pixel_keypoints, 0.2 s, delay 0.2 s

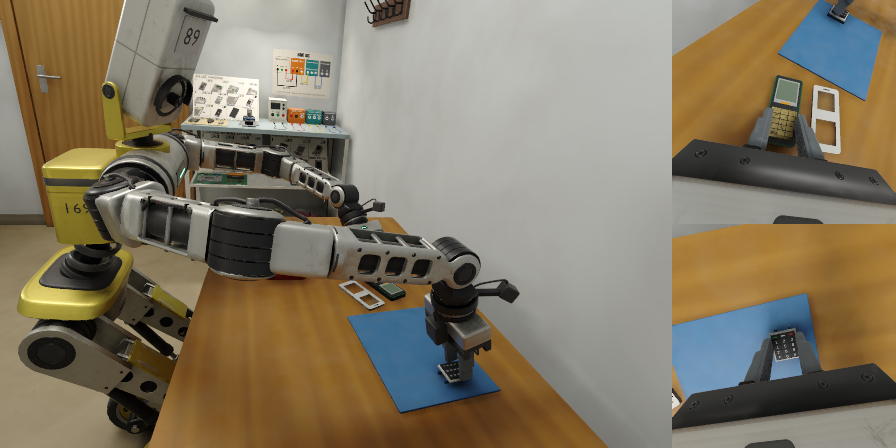R 208 237 628, 20 87 46, 31 39 -87, 32. L 98 114 900, 37 89 -26, -80 16 -58, 32. Base. Camera 1219, 9 -92 -38

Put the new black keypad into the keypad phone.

R603591541607668509612679551 L508485490523552500529549480 B500500500
